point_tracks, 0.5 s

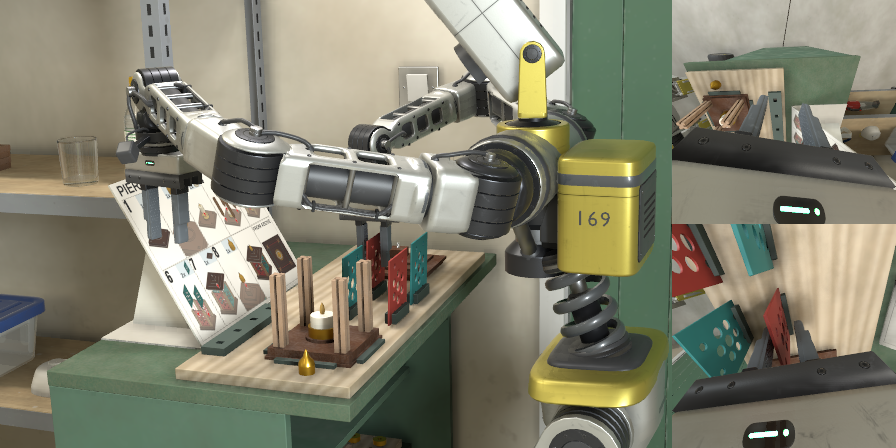R 69 62 1952, 4 97 23, -93 -5 37, 29. L -246 12 1605, 4 97 23, -80 -11 59, 45. Base. Camera 1440, -4 -97 -23
0: (371.4, 191.5, 1.925)
1: (386.8, 258.5, 1.943)
2: (361.0, 257.0, 1.961)
10: (160.5, 150.0, 1.578)
11: (151.1, 228.9, 1.624)
12: (182.4, 233.9, 1.586)
base: (0.000, 0.000, 0.000)

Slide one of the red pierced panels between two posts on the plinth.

0: (371.4, 191.7, 1.925)
1: (379.2, 258.3, 1.948)
2: (368.6, 257.7, 1.956)
